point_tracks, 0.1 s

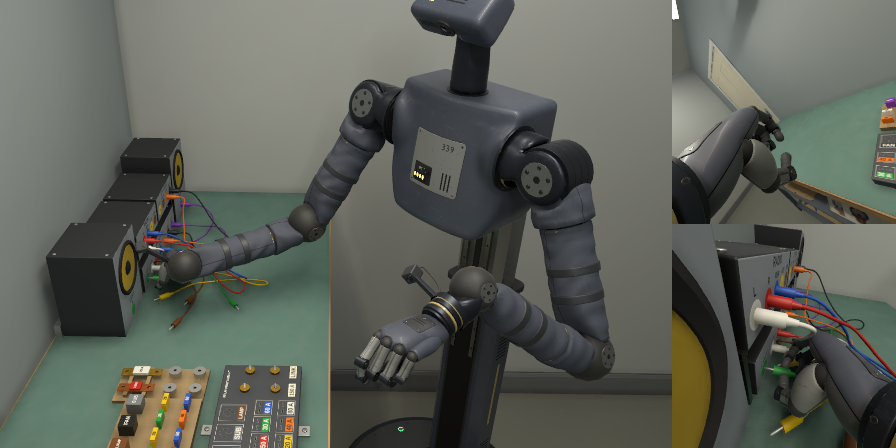R -445 143 1618, -54 62 57, 10 -62 77, 1, tips 17 34 107, 20 56 109, 6 45 63, -10 43 55, -22 42 50. L 51 242 944, -46 89 7, 61 26 75, 9, tips 18 -30 106, 18 -65 108, 7 -43 74, -10 -40 66, -21 -39 59. Base. Camera 929, 2 -88 -48
0: (177.9, 251.4, 1.549)
1: (157.6, 282.6, 1.609)
2: (160.2, 276.7, 1.626)
3: (0.017, 0.034, 0.107)
4: (0.020, 0.056, 0.109)
5: (0.006, 0.045, 0.063)
6: (-0.010, 0.043, 0.055)
7: (-0.022, 0.042, 0.050)
10: (407.3, 315.7, 0.936)
11: (374.9, 387.7, 0.955)
12: (363.5, 386.3, 0.933)
13: (0.018, -0.030, 0.106)
14: (0.018, -0.065, 0.108)
15: (0.007, -0.043, 0.074)
16: (-0.010, -0.040, 0.066)
17: (-0.021, -0.039, 0.059)
base: (0.000, 0.000, 0.000)

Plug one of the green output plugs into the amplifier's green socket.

0: (177.2, 251.4, 1.549)
1: (156.9, 282.6, 1.610)
2: (159.4, 277.0, 1.625)
3: (0.018, 0.044, 0.102)
4: (0.021, 0.047, 0.103)
6: (-0.011, 0.043, 0.055)
7: (-0.021, 0.042, 0.051)
10: (407.2, 315.6, 0.936)
11: (374.8, 387.6, 0.955)
12: (363.4, 386.2, 0.933)
14: (0.017, -0.064, 0.107)
15: (0.007, -0.044, 0.074)
